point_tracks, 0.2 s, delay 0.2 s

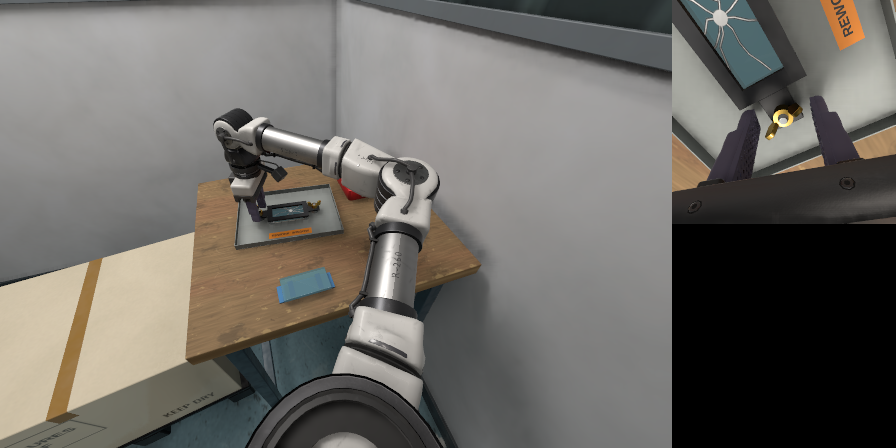R -205 -36 679, 0 70 71, -8 71 -70, 44. Base. Head 4 45. Camera 487, 0 -71 -71
0: (247.0, 171.2, 0.594)
1: (261.3, 201.6, 0.702)
2: (254.4, 217.7, 0.657)
base: (0.000, 0.000, 0.000)
head: (0.070, 0.786)

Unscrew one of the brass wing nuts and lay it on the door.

0: (246.8, 171.1, 0.594)
1: (261.4, 206.9, 0.686)
2: (254.4, 211.7, 0.673)
